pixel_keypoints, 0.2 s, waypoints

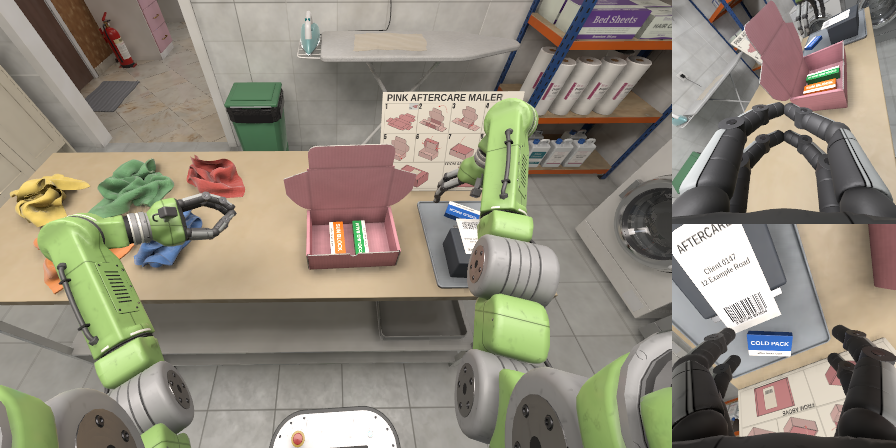R 338 -61 763, 0 54 84, -92 -33 21, 108, tips 18 -62 147, 18 62 147, -18 62 147, -18 -63 147. L -242 -24 633, 78 -20 60, 29 95 -7, 0, tips 18 6 146, 18 -7 146, -18 -6 145, -18 7 146. Base. Head -3 52. Camera 1502, 0 -62 -78

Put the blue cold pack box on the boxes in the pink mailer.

R651406533660464523609440538i500500500m500500500r500500501 L330498500t500497499i500503498m500503499r500497498 B500500500
